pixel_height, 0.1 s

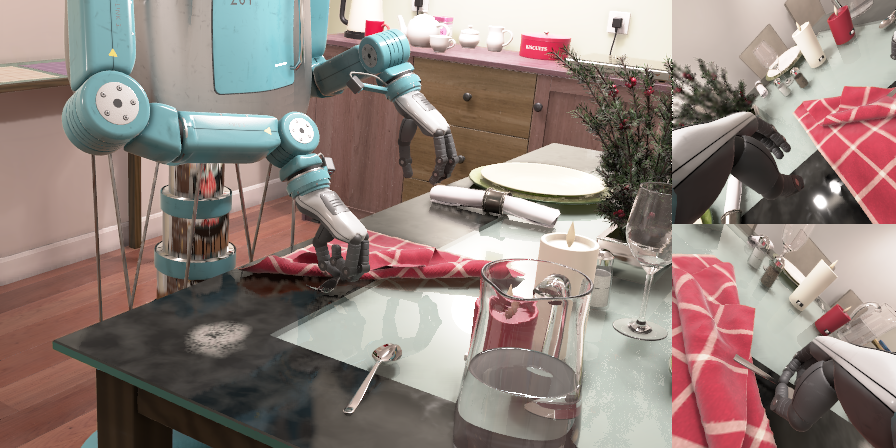R 36 479 1223, 0 100 0, 73 0 -69, 0, tips 17 37 106, 20 51 108, 6 44 67. L 171 371 1478, 0 100 0, -82 0 58, 38, tips 15 -21 124, 21 -73 125, 4 -73 125. Base. Camera 490, 2 30 95, 100 -6 0

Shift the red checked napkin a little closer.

R341286013500500500501t501503498i500496497m500500500 L421172118500500500499t501500500i500501501m500500500 B500500500
